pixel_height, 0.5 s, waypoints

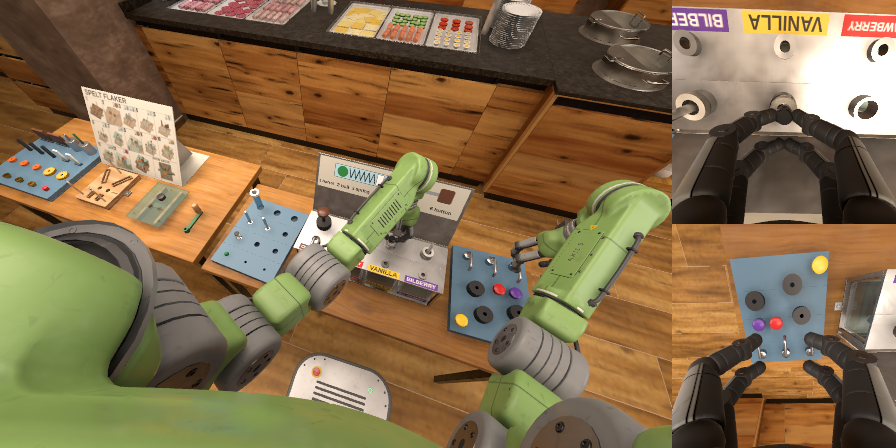R 493 601 263, 0 100 0, -95 0 32, 46, tips 18 -31 147, 18 31 146, -18 31 146, -18 -31 146. L 173 663 400, 0 100 0, -95 0 32, 14, tips 18 15 147, 18 -15 147, -18 -6 144, -18 7 144. Base. Camera 836, 0 84 55, 100 0 0

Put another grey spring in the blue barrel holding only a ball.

R530265235500500500501t500500500i500501500m500501500r500499500 L392232173500500500511t500507499i500493499m500489501r500510501 B500500500
